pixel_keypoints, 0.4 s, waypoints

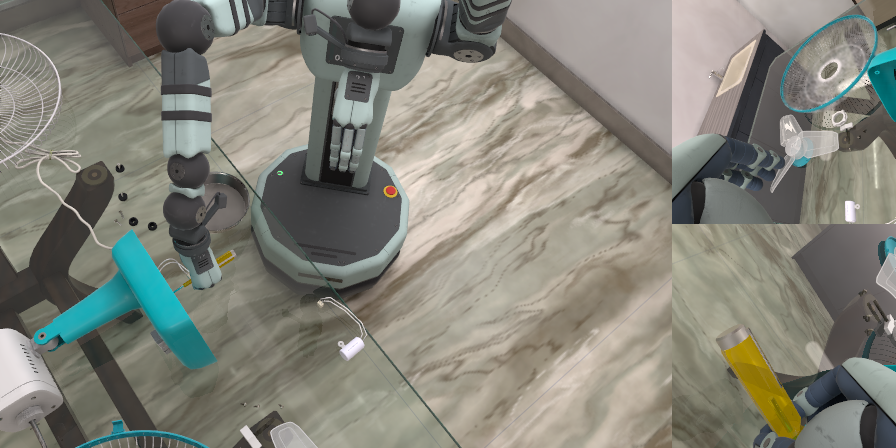R -264 102 1166, -38 27 88, 51 86 -5, 0, tips 14 33 103, 15 40 103, 5 39 51, -9 36 47. L 8 -130 904, -10 50 86, 13 -85 51, 81, tips 13 10 103, 18 -89 104, 3 -89 105, -11 -90 102. Camera 1133, 11 -50 -86

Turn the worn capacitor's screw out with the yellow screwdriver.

R385581505360567497365580503t502528485i504480487m500499502r500500500 L514289500
